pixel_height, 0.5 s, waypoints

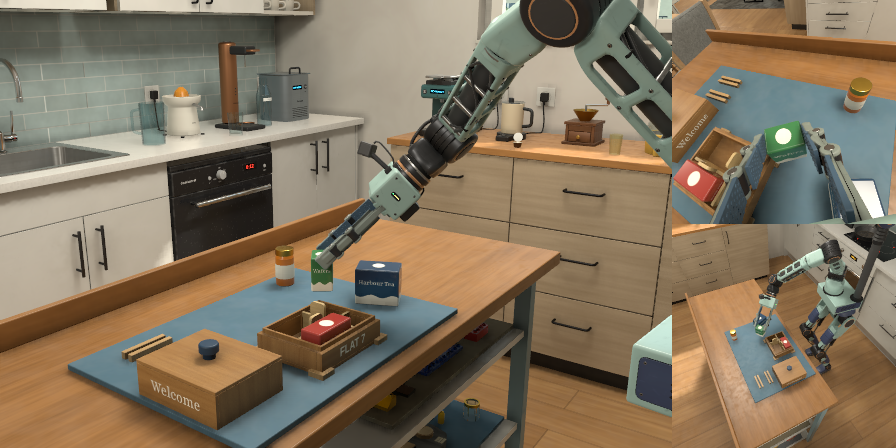R -13 366 1136, -72 70 1, 1 0 100, 51. Base. Camera 497, 0 27 96, 100 1 0

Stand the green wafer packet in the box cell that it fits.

R328246151500434500498 B500500500
